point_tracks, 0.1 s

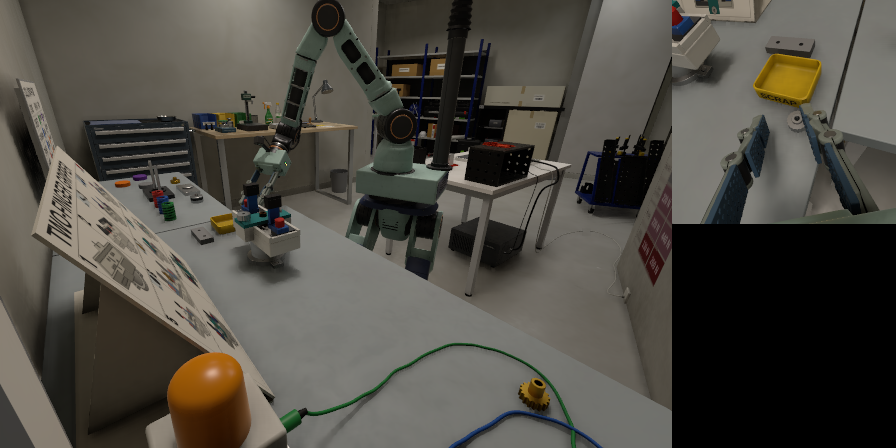R -248 -68 932, -31 85 -43, -93 -17 32, 40. Base. Camera 349, 1 -92 -38
0: (267.5, 168.8, 0.984)
1: (260.0, 201.5, 0.922)
2: (242.9, 198.5, 0.942)
base: (0.000, 0.000, 0.000)

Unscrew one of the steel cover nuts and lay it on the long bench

0: (268.5, 170.2, 0.992)
1: (257.9, 201.6, 0.926)
2: (242.0, 198.4, 0.950)
